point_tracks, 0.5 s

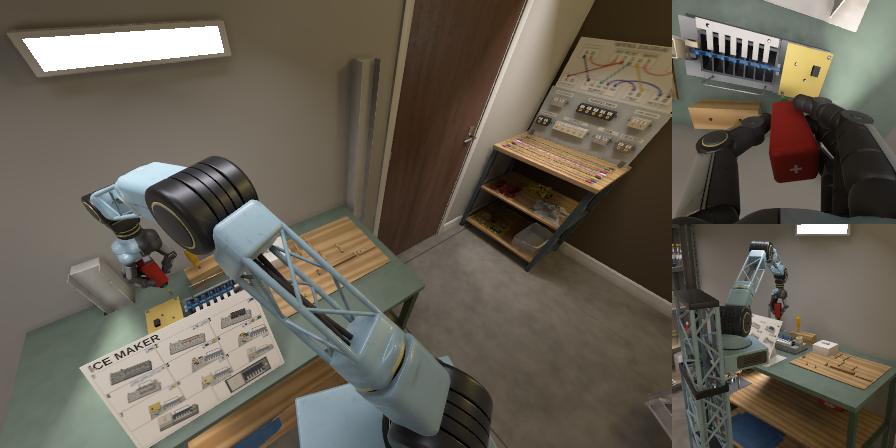R -582 157 831, -4 75 66, -73 42 -53, 36, tips 0 -26 176, 30 20 177, 0 34 179, -30 20 177. Base. Camera 928, 0 -73 -69
0: (138.2, 245.7, 0.752)
1: (164.7, 266.9, 0.846)
2: (145.4, 276.1, 0.816)
3: (0.000, -0.026, 0.176)
4: (0.030, 0.020, 0.177)
5: (0.000, 0.034, 0.179)
6: (-0.030, 0.020, 0.177)
base: (0.000, 0.000, 0.000)

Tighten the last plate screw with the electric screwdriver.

0: (138.1, 245.5, 0.752)
1: (162.1, 267.9, 0.842)
2: (148.0, 274.6, 0.820)
3: (0.000, -0.014, 0.172)
4: (0.030, 0.020, 0.178)
5: (0.000, 0.015, 0.174)
6: (-0.030, 0.019, 0.177)
